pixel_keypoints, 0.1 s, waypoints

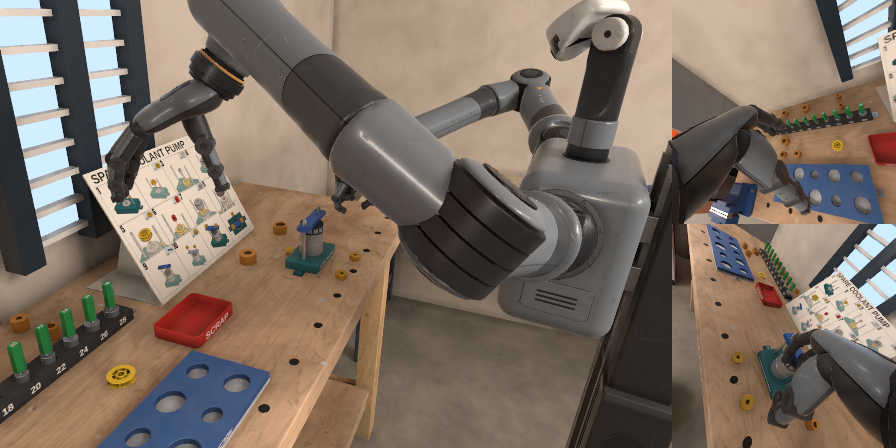R 41 -36 1191, -5 92 40, -92 12 -38, 27, tips 17 17 110, 27 77 113, 6 44 74, -13 40 65. L -206 -52 626, -4 91 41, 98 -4 20, 96, tips 17 13 122, 29 -106 123, 6 -107 125, -18 -107 121. Base. Camera 588, 5 -91 -41

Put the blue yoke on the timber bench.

R516401497520472495505473499t500499497i500501497m500500501r500500502 L329293498384436499290439499 B500500500
